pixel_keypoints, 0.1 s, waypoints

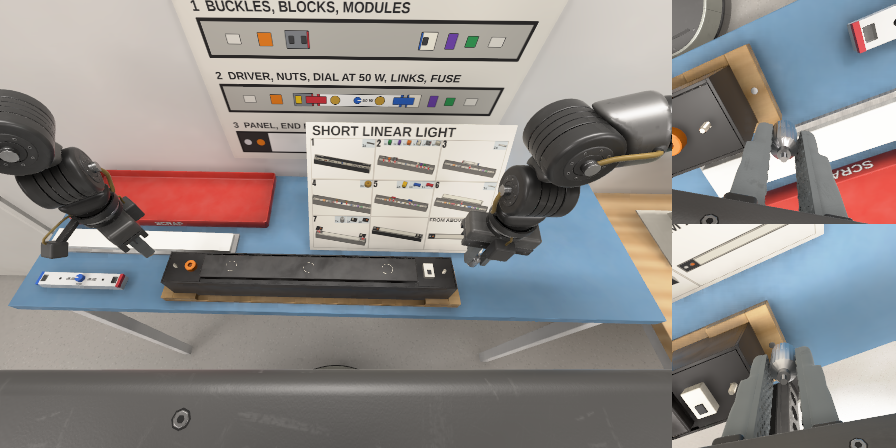R 279 67 585, 0 54 84, 98 16 -11, 19. L -393 48 598, 0 55 84, -80 -50 33, 19. Base. Head 0 57. Camera 1499, 0 -54 -84

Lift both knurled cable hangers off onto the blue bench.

R667515576634550571645566557 L270495585306531572307548570 B501500500 E503499
